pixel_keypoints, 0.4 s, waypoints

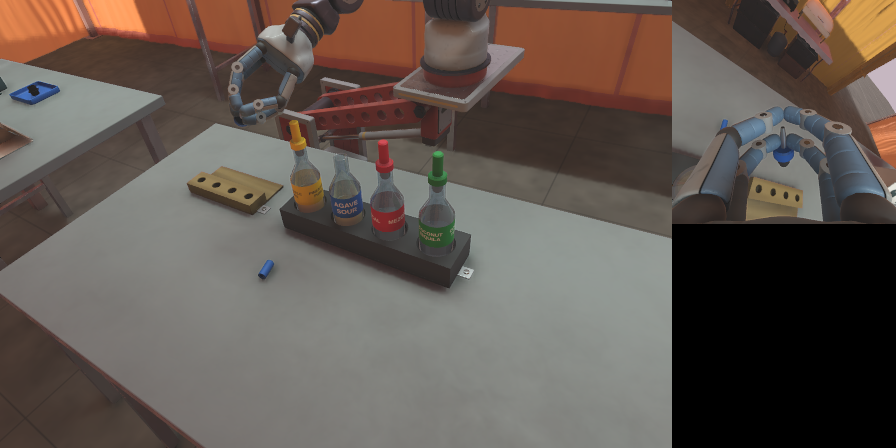R -145 -180 714, -57 81 -12, -80 -59 -13, 0, tips 18 -7 146, 18 7 145, -18 9 147, -18 -11 147. Base. Camera 582, -13 -74 -66

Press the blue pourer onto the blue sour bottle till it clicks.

R481228488435309461426297469t500501499i500497499m500494498r500506498 B500500500
